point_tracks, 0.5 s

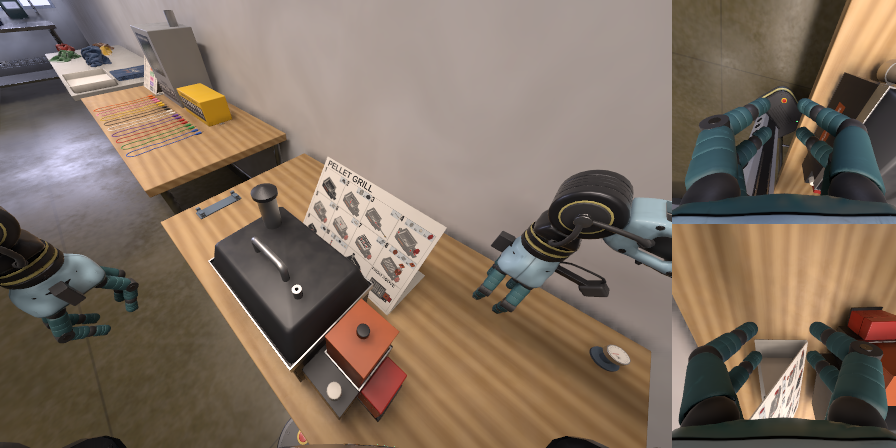R 309 126 445, -1 68 73, -72 50 -48, 53, tips 19 -35 131, 19 34 131, -19 34 131, -19 -34 131. L -389 151 397, 0 68 73, 51 -63 59, 27, tips 18 22 131, 19 -22 131, -19 -22 131, -19 22 131. Base. Head 0 47. Camera 660, 0 -68 -73
0: (535.0, 251.2, 0.357)
1: (501.6, 276.3, 0.463)
2: (487.1, 300.4, 0.428)
3: (0.019, -0.035, 0.131)
4: (0.019, 0.034, 0.131)
5: (-0.019, 0.034, 0.131)
6: (-0.019, -0.034, 0.131)
10: (45.7, 274.3, 0.309)
11: (124.1, 299.2, 0.411)
12: (94.3, 322.6, 0.383)
13: (0.018, 0.022, 0.131)
14: (0.019, -0.022, 0.131)
15: (-0.019, -0.022, 0.131)
16: (-0.019, 0.022, 0.131)
base: (0.000, 0.000, 0.000)
head: (0.001, 0.820)

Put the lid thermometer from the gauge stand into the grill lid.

0: (613.7, 288.6, 0.387)
1: (566.4, 304.3, 0.493)
2: (557.3, 328.9, 0.458)
4: (0.019, 0.035, 0.131)
5: (-0.019, 0.035, 0.131)
6: (-0.019, -0.035, 0.131)
10: (46.0, 274.2, 0.309)
11: (124.3, 299.1, 0.411)
12: (94.3, 322.6, 0.383)
